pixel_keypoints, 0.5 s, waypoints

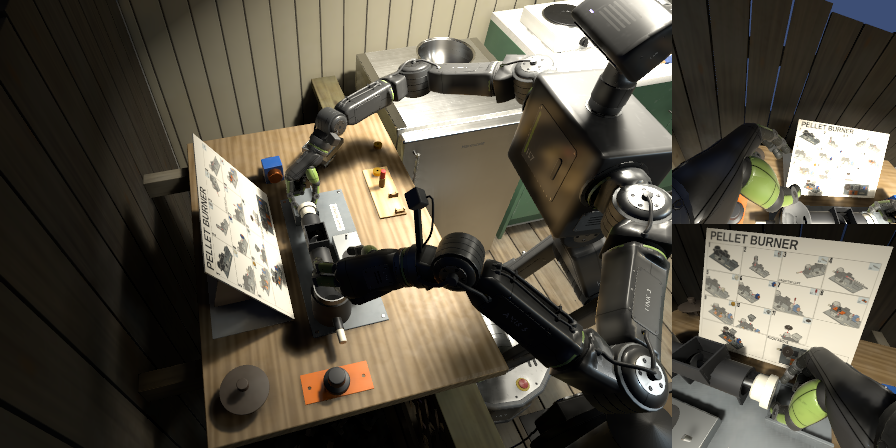R -83 -57 1203, 14 93 35, -97 20 -14, 17, tips 15 25 124, 15 70 126, 6 44 74, -10 40 66, -21 39 60. L 2 59 771, -37 -10 92, 87 -38 31, 46, tips 15 -16 124, 23 -77 126, 6 -78 125, -10 -40 66, -22 -39 60. Base. Camera 970, 0 -64 -77

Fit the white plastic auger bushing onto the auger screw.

R461403498474467498464470499t500502500i500496500m499500500r499500500l500500499 L530571500517538501482563499t500500500m500499500r500500499l500500499 B500500500
